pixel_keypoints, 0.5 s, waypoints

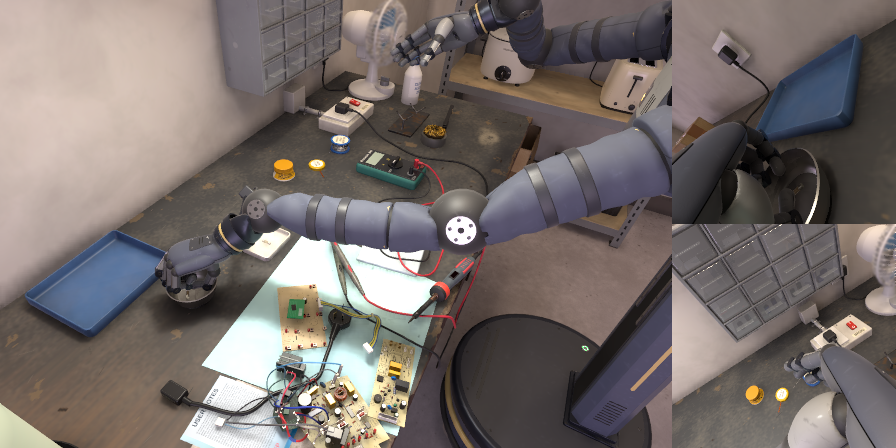R 154 -345 894, -73 68 5, -36 -45 81, 96, tips 15 -12 123, 21 106 124, 4 106 125, -13 107 122, -28 104 102. L -273 119 781, -28 83 47, 93 13 33, 7, tips 18 -31 106, 18 -62 107, 6 -44 73, -10 -40 66, -22 -39 59. Camera 1383, 4 -76 -65

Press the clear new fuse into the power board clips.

R616189500 L375469499373551507361551505t500497500i499501501m500501501r500499499l500500499
